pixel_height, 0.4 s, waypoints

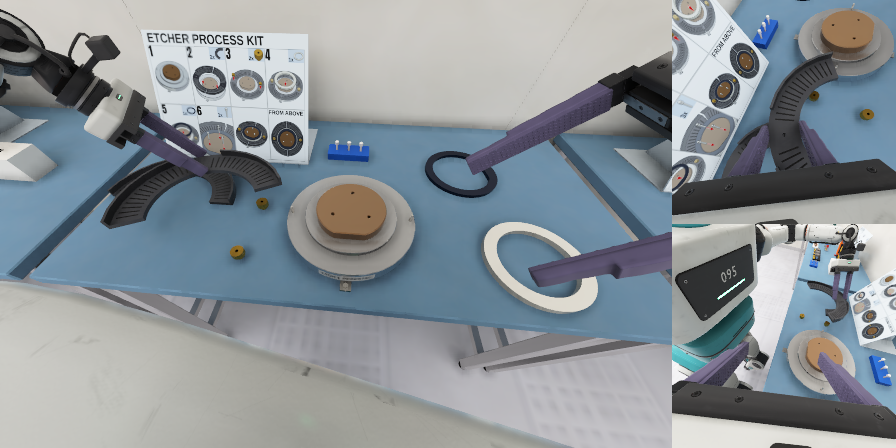R 169 164 147, -76 65 -1, -3 -2 100, 128. L -303 308 413, 49 85 20, 37 0 -93, 56. Camera 413, 0 79 61, 100 0 0

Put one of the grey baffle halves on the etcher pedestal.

R508206248500500500500 L228154105500465499490
